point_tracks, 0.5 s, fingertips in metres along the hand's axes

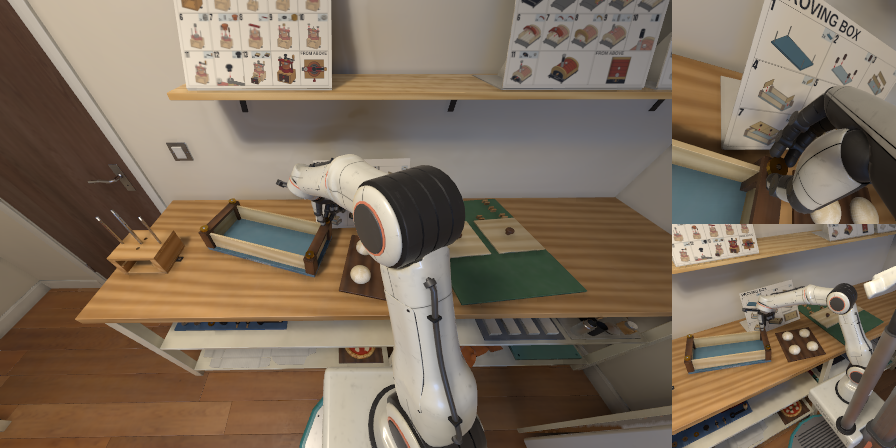R -40 -22 894, -1 72 70, 50 -60 63, 19, tips 21 47 176, 34 88 178, 9 87 177, -14 58 82, -31 59 74. Base. Head 0 44. Camera 1615, 0 -72 -69
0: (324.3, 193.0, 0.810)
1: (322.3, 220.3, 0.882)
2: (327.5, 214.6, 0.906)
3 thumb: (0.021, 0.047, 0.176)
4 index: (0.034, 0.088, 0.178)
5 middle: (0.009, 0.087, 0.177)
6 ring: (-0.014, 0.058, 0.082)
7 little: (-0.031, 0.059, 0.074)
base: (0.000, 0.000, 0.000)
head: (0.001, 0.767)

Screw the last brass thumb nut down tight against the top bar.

0: (323.8, 192.7, 0.812)
1: (321.9, 217.4, 0.894)
2: (328.0, 216.7, 0.897)
3 thumb: (0.023, 0.063, 0.171)
4 index: (0.032, 0.079, 0.175)
5 middle: (0.009, 0.081, 0.175)
6 ring: (-0.015, 0.061, 0.080)
7 little: (-0.031, 0.060, 0.073)
